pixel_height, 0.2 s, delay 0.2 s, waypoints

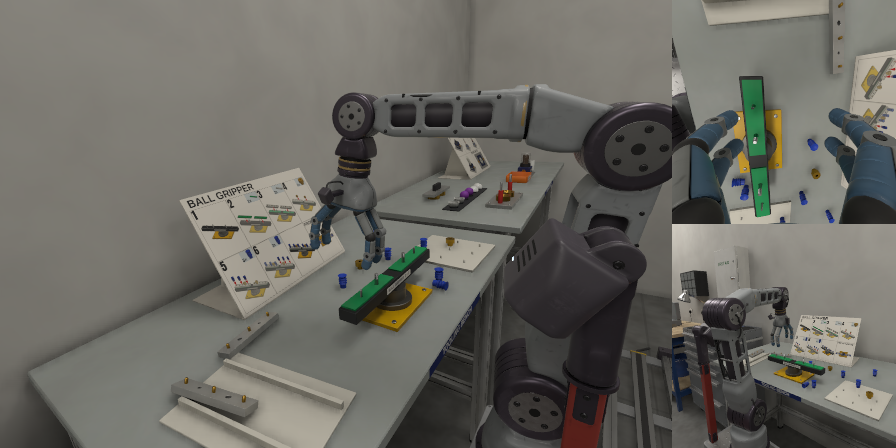R -3 258 639, -17 98 4, -80 -16 57, 101, tips 19 -59 147, 18 58 147, -18 57 147, -18 -58 147. Base. Camera 424, -2 30 95, 100 8 0

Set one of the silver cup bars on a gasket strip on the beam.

R322255160505500527485t500506500i500489500m500489500r500511500 B500500500
